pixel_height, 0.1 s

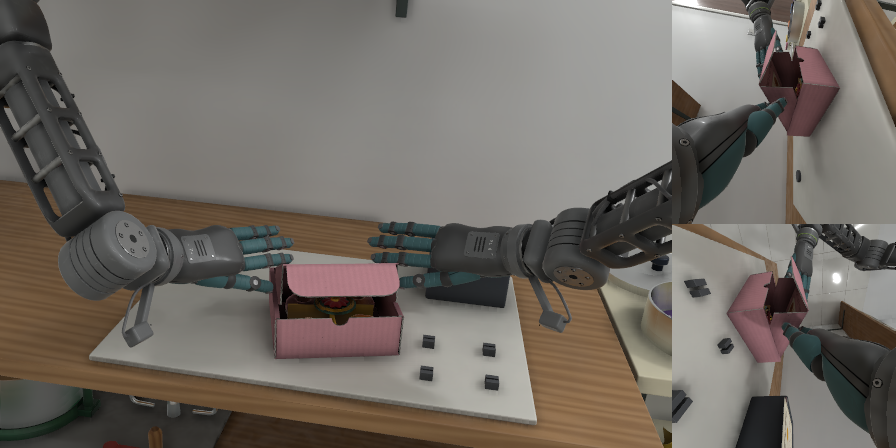R 170 411 846, -10 64 76, -97 -23 7, 30, tips 55 104 74, 27 144 97, 5 153 102, -17 145 98. L -139 413 802, -12 64 76, -91 24 -35, 30, tips 57 -104 74, 26 -144 96, 5 -153 102, -17 -142 101. Base. Camera 497, 2 38 93, 100 -5 0

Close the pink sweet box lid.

R443263102492500498499t500500500i500500499m500500500r500500500 L213278084500500500499t500500500i500500500m500501501r499497496 B500500500
